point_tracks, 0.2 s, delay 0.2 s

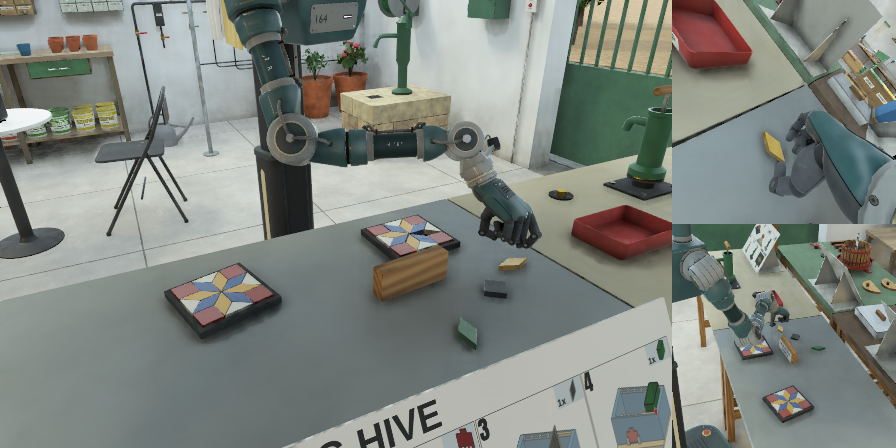R 333 43 945, 3 90 45, 75 28 -60, 22, tips 17 21 106, 17 73 108, 6 43 74, -10 40 66, -21 39 59. Base. Camera 1312, -3 -89 -45
0: (512.9, 188.0, 0.892)
1: (494.3, 241.5, 0.958)
2: (514.8, 248.0, 0.932)
3: (0.017, 0.021, 0.106)
4: (0.017, 0.073, 0.108)
5: (0.006, 0.043, 0.074)
6: (-0.010, 0.040, 0.066)
7: (-0.021, 0.039, 0.059)
base: (0.000, 0.000, 0.000)

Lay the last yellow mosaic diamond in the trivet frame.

0: (521.6, 202.5, 0.892)
1: (503.2, 255.1, 0.958)
2: (523.5, 262.3, 0.931)
7: (-0.022, 0.039, 0.060)
